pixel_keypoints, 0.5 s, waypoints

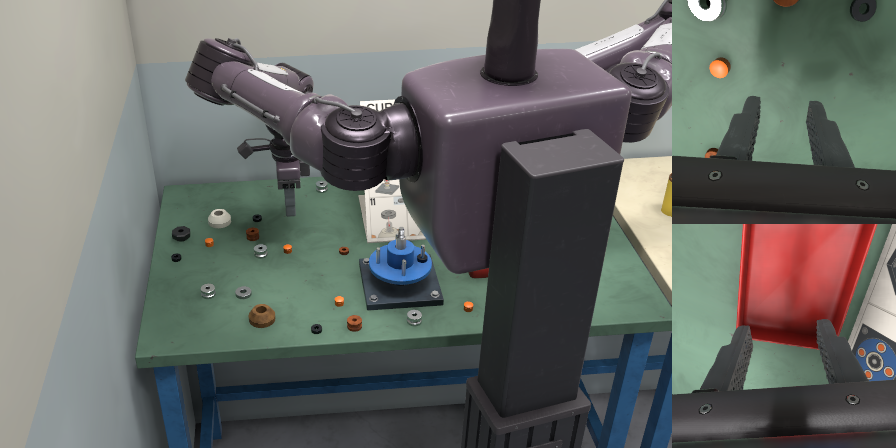R 374 -15 1668, 2 83 56, -34 -52 78, 51. L -98 -41 1789, 2 83 56, -8 -56 83, 37. Base. Camera 1047, -2 -83 -56

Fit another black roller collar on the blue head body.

R691410500 L416402539419462537419482538 B500500500
